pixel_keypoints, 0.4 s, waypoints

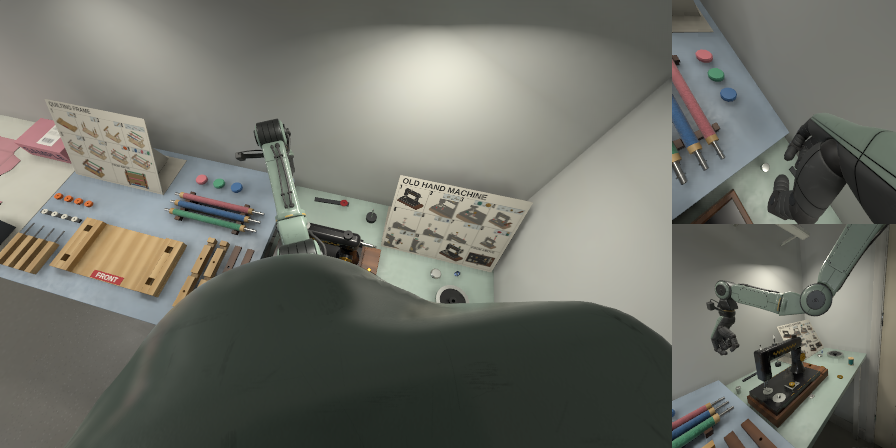R -188 -137 937, 5 75 66, -10 -66 75, 14, tips 22 33 128, 23 80 130, 8 53 89, -13 49 79. Base. Camera 982, 0 -47 -89

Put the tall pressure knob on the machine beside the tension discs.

R446416552450460561456448560t500499500i500501500m500500501r500500501 B500500500
